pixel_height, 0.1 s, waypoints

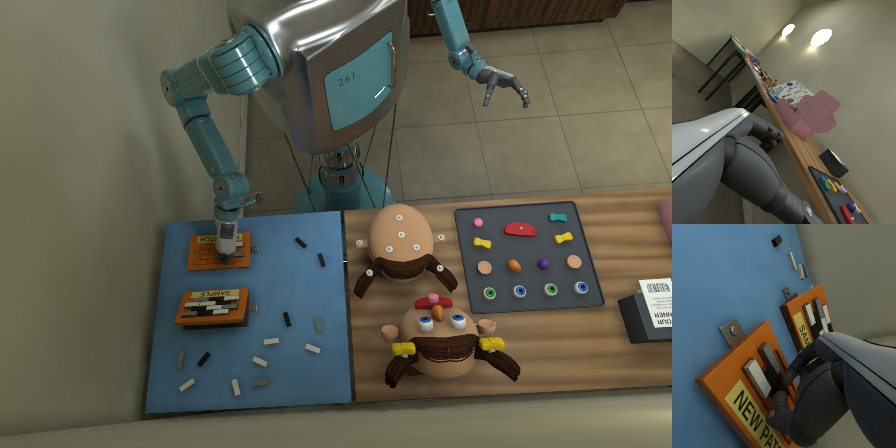R -386 1097 379, -45 89 -2, 6 1 -100, 2, tips 18 34 106, 19 58 108, 7 45 65. L 446 1036 808, 0 0 -100, -100 -2 0, 96, tips 15 12 123, 21 -106 124, 4 -106 125. Base. Camera 1114, -5 92 38, 100 6 0

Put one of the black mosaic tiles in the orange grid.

R222250016499500499498t500503499i500497498m500500500 L505101079 B500500500
